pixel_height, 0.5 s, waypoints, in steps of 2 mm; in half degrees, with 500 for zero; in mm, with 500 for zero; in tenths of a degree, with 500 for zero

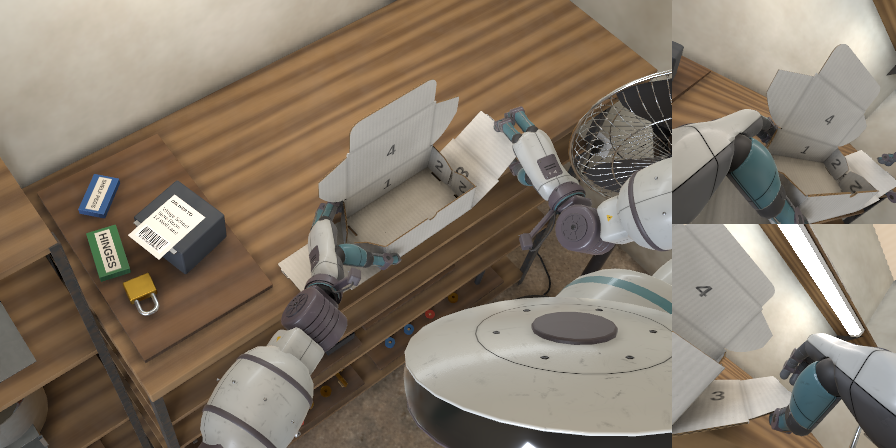R 396 1200 975, -18 62 77, -33 -77 54, 53, tips 21 21 153, 30 94 154, 6 94 155. L 126 1259 806, 72 41 56, 59 4 -80, 119, tips 22 15 150, 30 -131 149, 6 -129 154. Base. Camera 2158, 4 84 54, 100 -5 0

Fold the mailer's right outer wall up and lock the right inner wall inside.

R488142499482492508499t500502499i500500500m500500500 L367230449500500501490t497493501i500502500m499515501 B500500500
